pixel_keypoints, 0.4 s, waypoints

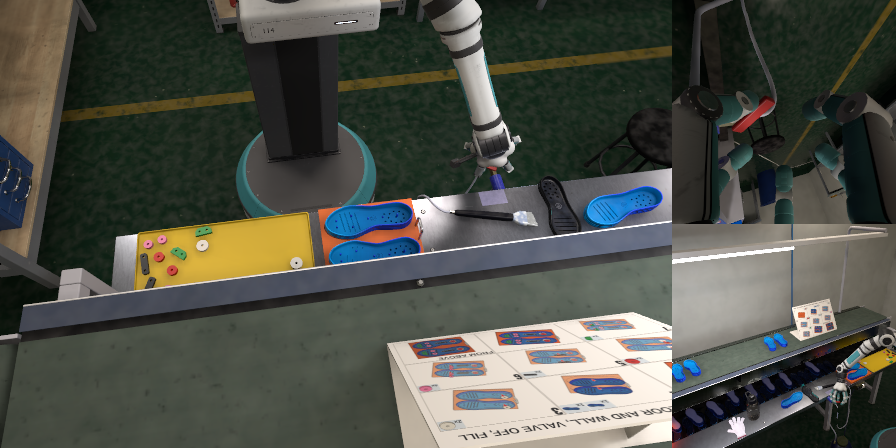R 433 -197 1219, 34 -3 94, 49 -85 -21, 71, tips 0 -49 148, 38 -13 146, 24 32 147, -24 33 147, -39 -13 147. Base. Camera 1035, 0 -43 -90

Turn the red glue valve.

R659377511651402509667367510t500522496i500500500m500500500r500500499l500500499
